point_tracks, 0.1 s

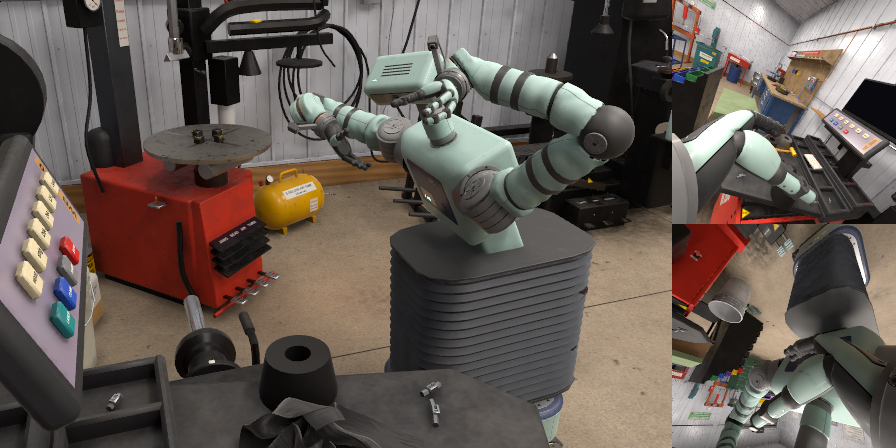R 47 -176 1471, 47 15 -87, 47 79 40, 81, tips 13 -10 103, 18 89 104, 3 90 105. L 128 -194 1056, -86 41 -29, -44 -35 82, 81, tips 13 10 103, 18 -89 104, 3 -89 105. Camera 1403, 1 -91 -41
0: (330.9, 145.8, 1.575)
1: (344.8, 130.1, 1.451)
2: (364.4, 165.8, 1.491)
3: (0.013, -0.010, 0.103)
4: (0.018, 0.089, 0.104)
5: (0.003, 0.090, 0.105)
10: (467.5, 83.8, 1.091)
11: (395.0, 102.4, 1.098)
12: (427.5, 114.1, 1.015)
13: (0.013, 0.010, 0.103)
14: (0.018, -0.089, 0.104)
15: (0.003, -0.089, 0.105)

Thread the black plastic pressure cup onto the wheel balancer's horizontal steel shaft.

0: (330.6, 147.2, 1.576)
1: (343.3, 131.1, 1.451)
2: (364.4, 166.0, 1.490)
10: (465.7, 87.9, 1.085)
11: (393.0, 107.8, 1.093)
12: (425.0, 119.8, 1.010)
13: (0.013, 0.009, 0.104)
14: (0.018, -0.088, 0.105)
15: (0.003, -0.087, 0.105)
